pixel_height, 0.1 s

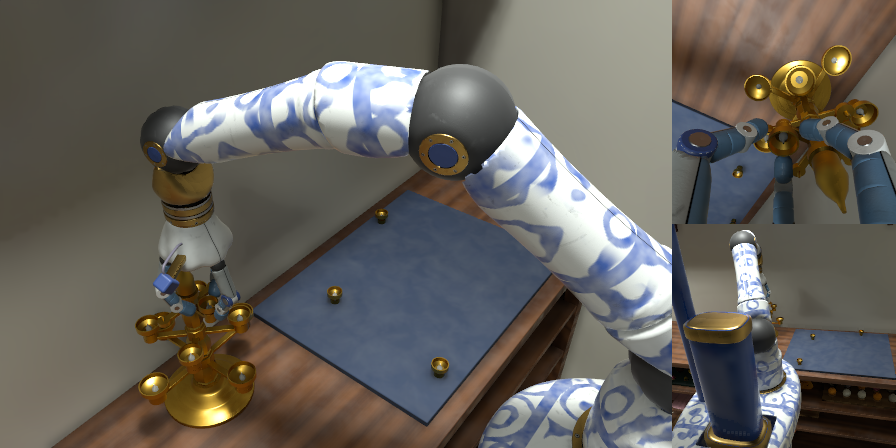R -190 580 607, -1 100 1, -76 -2 65, 33, tips 0 -25 147, 21 12 146, -22 12 146. Base. Camera 802, -2 60 80, 100 3 0

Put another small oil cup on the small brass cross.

R205294235500500500508t500496500i504502501m497503501 B500500500
